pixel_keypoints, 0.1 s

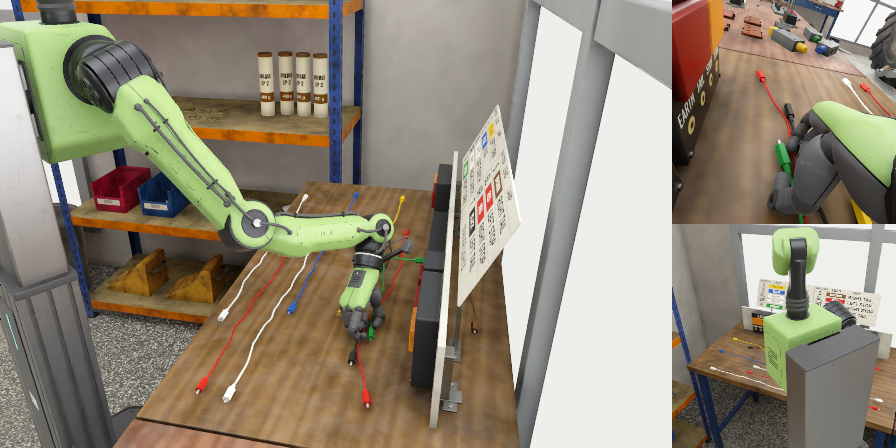R 72 231 1128, 23 94 26, -61 35 -71, 16, tips 17 26 106, 17 71 106, 6 43 74, -10 40 66. Base. Camera 697, 0 -90 -44

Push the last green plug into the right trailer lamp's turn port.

R521586502537660499530669505t500506498i501495499m500500499r500500499 B500500500
